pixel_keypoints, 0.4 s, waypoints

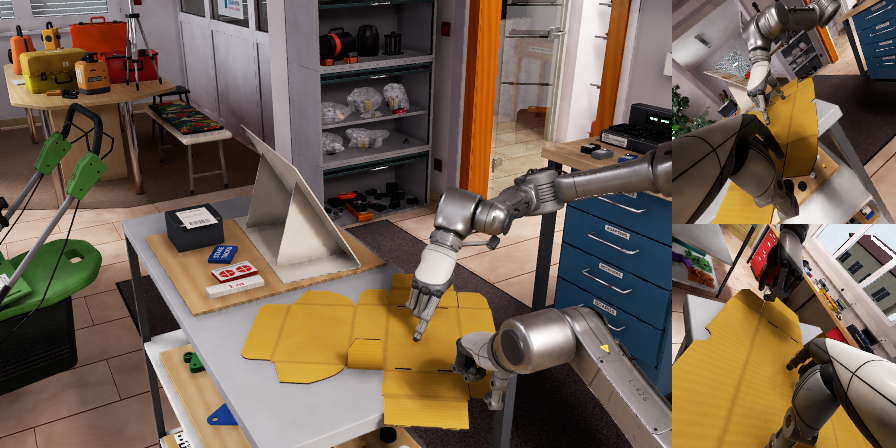R 181 191 1273, -16 89 43, -42 33 -84, 76, tips 8 -13 132, 16 111 134, 7 47 80, -11 43 72. L 239 274 1064, -4 85 53, 33 51 -80, 19, tips 16 -26 122, 17 -75 123, 7 -47 80, -11 -43 71. Base. Camera 692, -2 -92 -39

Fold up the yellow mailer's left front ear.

R602574507595637501583665511t501509502i502487503m500500500r500499500 L653671505647763507636742503t500500500i500499501m500500499r500500500 B500500500
